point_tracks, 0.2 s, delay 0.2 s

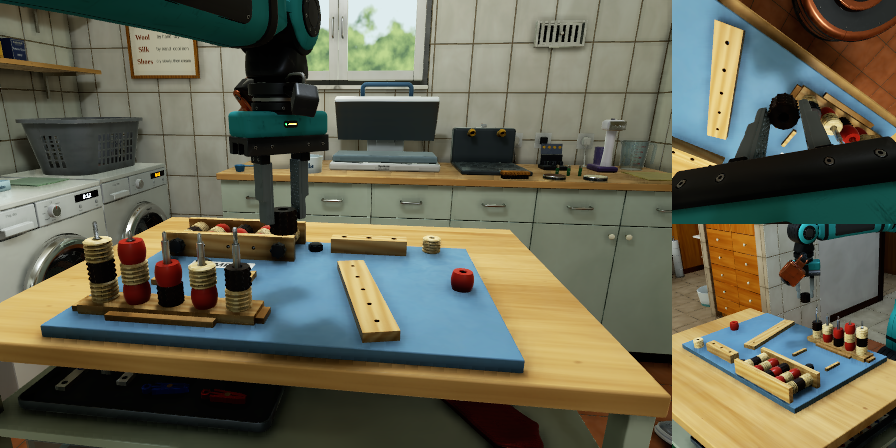R -66 -16 530, 0 97 26, -78 17 -60, 35. Camera 1180, 0 -96 -26
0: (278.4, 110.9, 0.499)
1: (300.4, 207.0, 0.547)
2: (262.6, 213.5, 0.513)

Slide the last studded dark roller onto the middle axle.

0: (188.7, 87.0, 0.514)
1: (213.4, 183.0, 0.559)
2: (178.9, 186.7, 0.532)
